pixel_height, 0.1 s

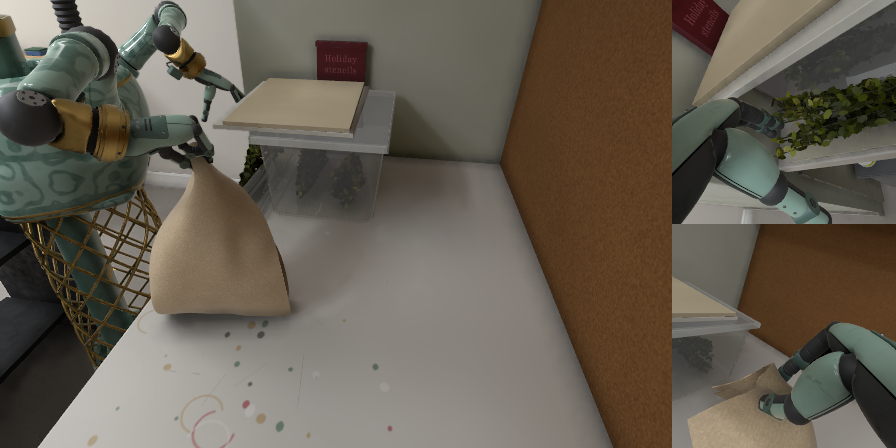R -185 244 516, 26 81 53, 92 -37 12, 5, tips 12 23 104, 14 43 105, 5 38 53. L -271 335 959, 0 100 0, -92 0 -39, 81, tips 13 10 103, 18 -89 104, 3 -89 105. Camera 482, 0 57 83, 100 -1 0

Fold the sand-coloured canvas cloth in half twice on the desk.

R203158238500499501495t501509498i502491497m500500500 L224114147500500500500
